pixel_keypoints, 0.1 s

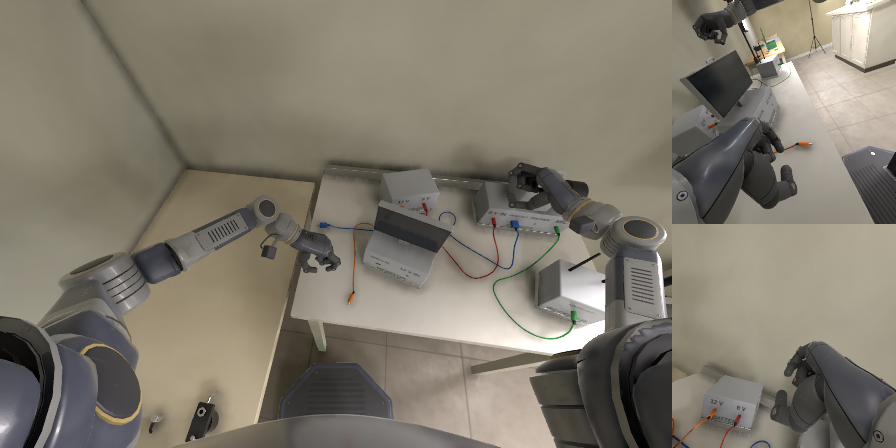R 422 -88 647, -50 -2 86, 0 -100 -2, 12, tips 17 28 106, 18 66 108, 7 44 74, -10 40 66, -21 39 59. L -39 132 721, 12 78 61, -99 10 6, 11, tips 17 -29 106, 18 -65 108, 6 -44 75, -10 -41 66, -22 -39 60. Base. Head 0 56. Camera 777, 0 -56 -83

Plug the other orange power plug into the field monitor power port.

R729437500668457500668434500t500500500i500500500m500500500r500500500l500500500 L494533516491581513501582511t500500500i500500500m500500500r499499500l500500500 B500500500
